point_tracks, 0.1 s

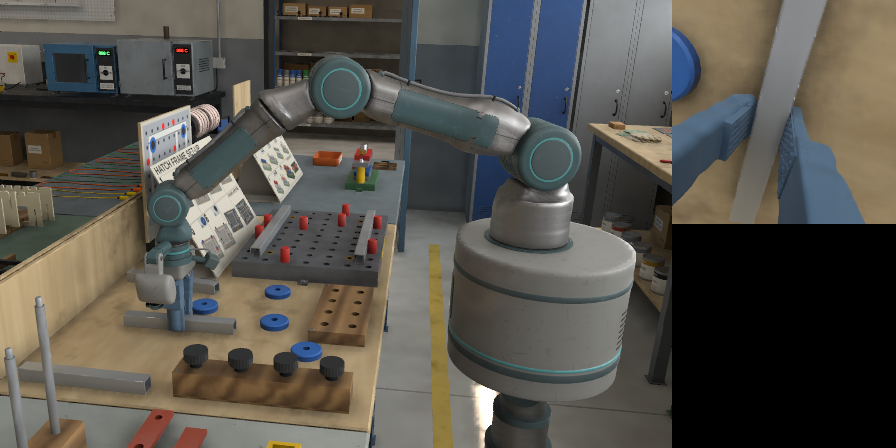R -313 197 1262, -2 95 31, -13 30 -95, 25. Base. Camera 598, 2 -95 -31
0: (173.0, 266.2, 1.225)
1: (180.4, 317.8, 1.283)
2: (172.3, 328.0, 1.241)
base: (0.000, 0.000, 0.000)

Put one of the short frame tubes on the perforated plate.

0: (173.0, 266.0, 1.225)
1: (179.4, 318.8, 1.277)
2: (173.3, 326.4, 1.246)
